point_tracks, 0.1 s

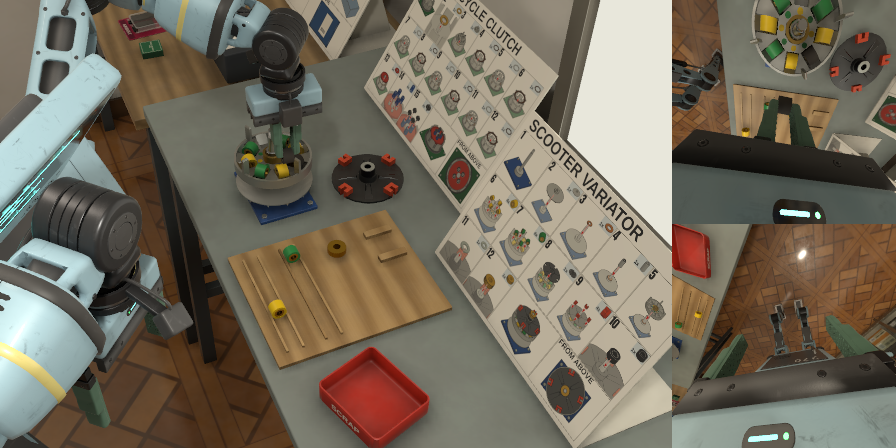R -214 148 907, 0 71 70, -34 66 -67, 110. L -81 -126 1445, 0 70 71, 94 -24 23, 17. Base. Camera 1946, 0 -71 -70
0: (105.8, 290.3, 0.823)
1: (157.2, 320.7, 0.951)
2: (94.1, 418.2, 0.864)
10: (282.4, 86.6, 1.360)
11: (296.6, 143.6, 1.449)
12: (274.8, 148.6, 1.441)
base: (0.000, 0.000, 0.000)

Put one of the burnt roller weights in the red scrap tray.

0: (105.8, 290.3, 0.823)
1: (157.3, 320.6, 0.951)
2: (94.2, 418.1, 0.864)
10: (293.7, 112.8, 1.331)
11: (302.5, 170.7, 1.418)
12: (290.5, 173.4, 1.414)
